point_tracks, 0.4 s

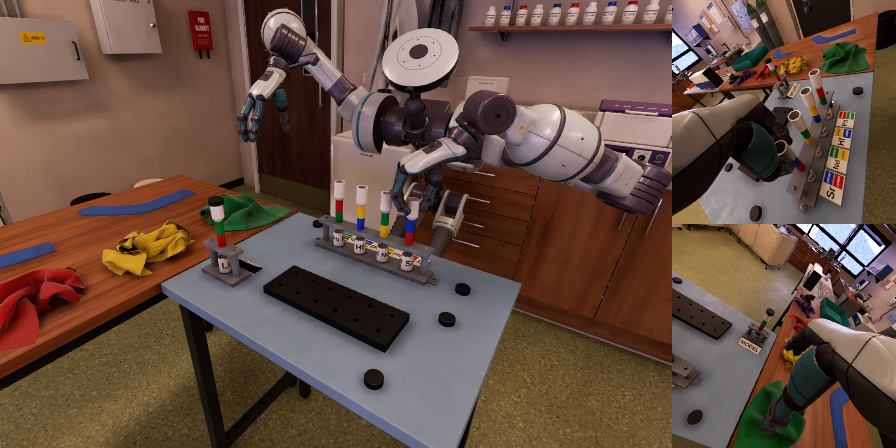R -190 -264 1027, -1 90 44, -59 35 -73, 119, tips 21 -14 152, 30 130 154, 6 130 155. L 182 -44 847, -5 86 50, 99 -3 16, 21, tips 21 -35 153, 34 -77 155, 9 -77 154. Camera 1374, 1 -90 -45
0: (265.0, 85.3, 0.974)
1: (285.0, 126.3, 1.078)
2: (249.6, 134.5, 0.977)
3: (0.021, -0.014, 0.152)
4: (0.030, 0.130, 0.154)
5: (0.006, 0.130, 0.155)
10: (421.2, 155.2, 0.787)
11: (420.7, 203.9, 0.851)
12: (404.0, 204.3, 0.844)
13: (0.021, -0.035, 0.153)
14: (0.034, -0.077, 0.155)
15: (0.009, -0.077, 0.154)

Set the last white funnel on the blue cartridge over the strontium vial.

0: (265.0, 85.3, 0.974)
1: (285.0, 126.3, 1.077)
2: (249.6, 134.5, 0.976)
10: (422.0, 150.1, 0.782)
11: (426.1, 199.4, 0.847)
12: (399.9, 200.0, 0.837)
13: (0.021, -0.024, 0.153)
14: (0.034, -0.090, 0.155)
15: (0.009, -0.091, 0.154)
